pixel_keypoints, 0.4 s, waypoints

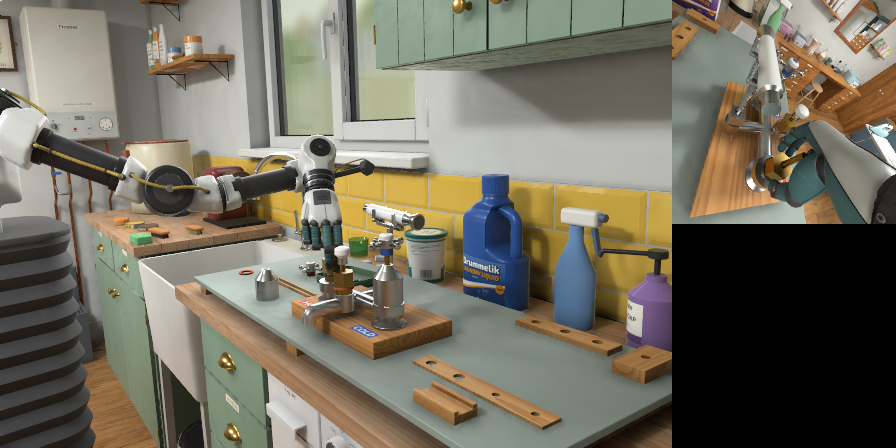R -8 69 1122, 4 98 17, 8 17 -98, 42, tips 15 18 124, 24 75 125, 6 76 125, -10 40 66, -21 40 59. Base. Camera 416, -4 -98 -18

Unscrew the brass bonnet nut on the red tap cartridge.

R492461499494548494496556506t500506500i500493500m500493500r500500500l500500500 B500500500
